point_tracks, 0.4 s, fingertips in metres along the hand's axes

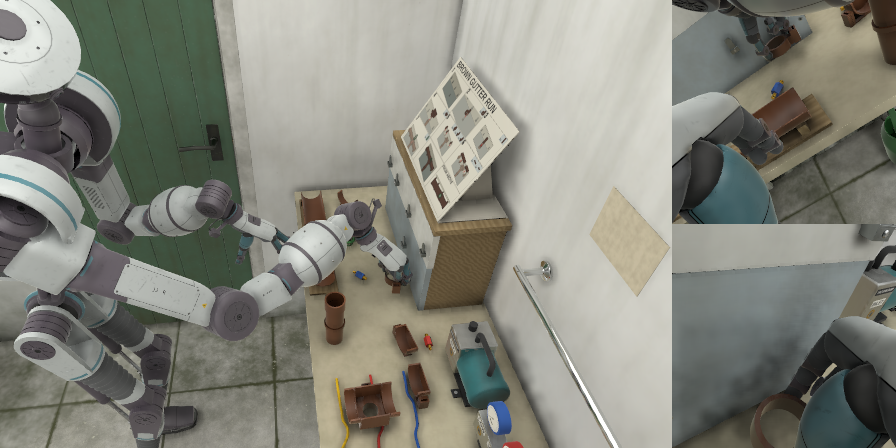R 180 154 1486, 17 60 78, 70 48 -52, 34, tips 21 22 153, 21 98 155, 9 54 80. L -222 102 1474, -2 75 66, -99 8 -11, 119, tips 21 14 152, 30 -130 154, 6 -130 154. Base. Camera 1161, 2 -75 -66
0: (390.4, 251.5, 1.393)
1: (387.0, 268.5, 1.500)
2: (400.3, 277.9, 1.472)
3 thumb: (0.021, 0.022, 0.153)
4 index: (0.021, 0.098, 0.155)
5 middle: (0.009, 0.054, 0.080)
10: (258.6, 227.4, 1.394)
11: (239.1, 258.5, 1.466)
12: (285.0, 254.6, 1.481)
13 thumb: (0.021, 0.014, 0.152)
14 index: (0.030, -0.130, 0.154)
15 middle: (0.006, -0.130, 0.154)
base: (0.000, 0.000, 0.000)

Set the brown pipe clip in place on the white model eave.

0: (387.8, 252.3, 1.388)
1: (385.9, 270.5, 1.492)
2: (395.9, 277.2, 1.472)
3 thumb: (0.022, 0.043, 0.149)
4 index: (0.024, 0.076, 0.152)
5 middle: (0.009, 0.056, 0.079)
10: (258.6, 227.4, 1.394)
11: (239.0, 258.5, 1.466)
12: (284.9, 254.6, 1.481)
